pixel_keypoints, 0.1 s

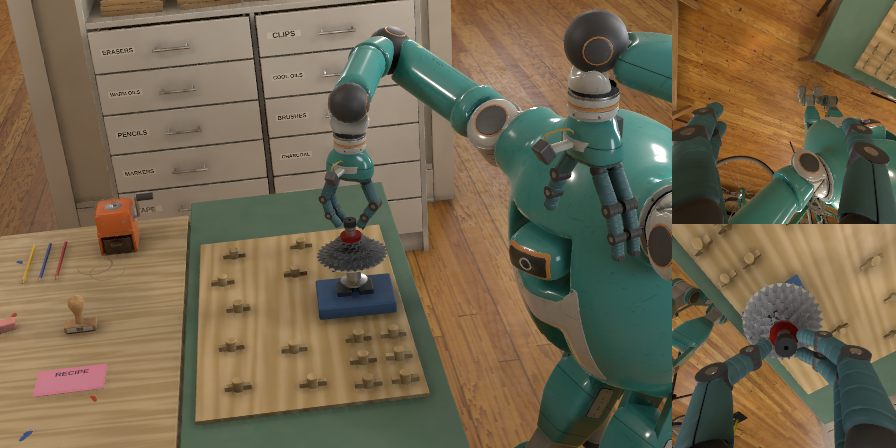R 28 -10 1919, 2 87 49, -91 -19 38, 27, tips 0 -22 145, 12 22 147, -12 21 146. L 314 -2 1277, 7 88 47, -42 -40 81, 126, tips 0 75 145, 12 -74 147, -12 -74 147. Base. Camera 1092, -7 -88 -47

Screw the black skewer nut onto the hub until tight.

R513403502528489506500491496t500500500i500500500m500500500 L752364500 B500500500
